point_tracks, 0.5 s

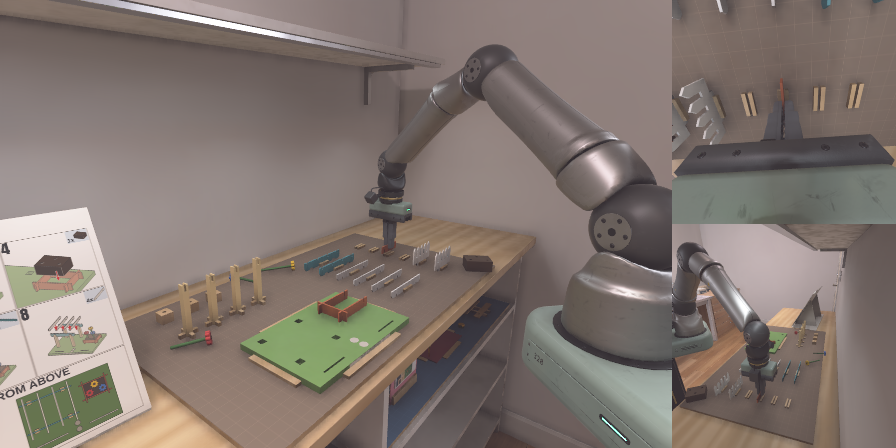R 149 54 1129, 0 96 27, -78 -17 60, 2. Base. Camera 1202, 0 -96 -27
0: (389.7, 200.5, 1.096)
1: (391.5, 243.2, 1.122)
2: (384.7, 241.6, 1.135)
base: (0.000, 0.000, 0.000)

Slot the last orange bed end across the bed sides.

0: (386.4, 189.8, 1.039)
1: (387.4, 235.2, 1.064)
2: (382.0, 233.4, 1.079)
